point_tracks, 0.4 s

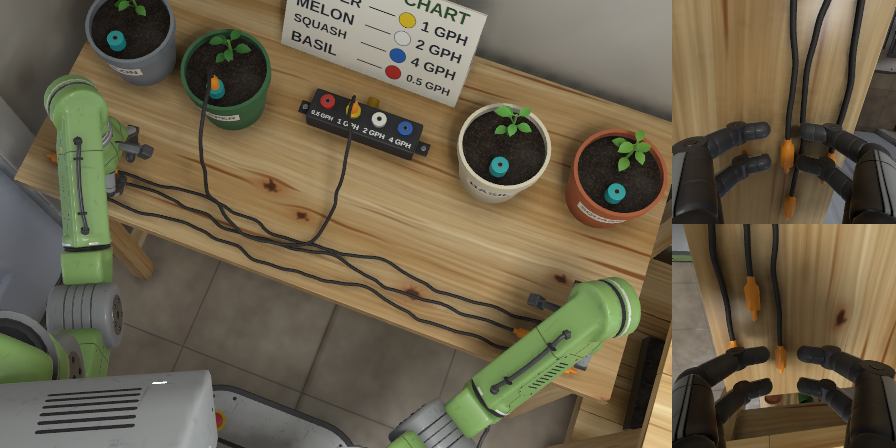R 386 168 1394, 12 22 97, 34 -93 17, 25, tips 19 -21 131, 18 20 131, -18 21 131, -18 -20 131. L -381 -97 1508, 0 30 95, -27 92 -29, 25, tips 18 21 131, 18 -21 131, -18 -20 130, -18 20 131. Base. Camera 2226, 0 -29 -96
0: (586.5, 319.0, 1.278)
1: (570.5, 340.3, 1.390)
2: (578.5, 313.9, 1.398)
3: (0.019, -0.021, 0.131)
4: (0.018, 0.020, 0.131)
5: (-0.018, 0.021, 0.131)
6: (-0.018, -0.020, 0.131)
10: (98.7, 140.6, 1.393)
11: (112.4, 179.2, 1.501)
12: (121.3, 155.7, 1.514)
13: (0.018, 0.021, 0.131)
14: (0.018, -0.021, 0.131)
15: (-0.018, -0.020, 0.130)
16: (-0.018, 0.020, 0.131)
base: (0.000, 0.000, 0.000)

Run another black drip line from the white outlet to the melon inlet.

0: (589.7, 314.7, 1.300)
1: (565.2, 341.5, 1.409)
2: (572.7, 316.1, 1.421)
3: (0.019, -0.020, 0.131)
10: (103.0, 137.0, 1.405)
11: (115.4, 175.1, 1.514)
12: (125.8, 152.4, 1.526)
13: (0.018, 0.020, 0.131)
15: (-0.018, -0.021, 0.130)
16: (-0.018, 0.021, 0.130)
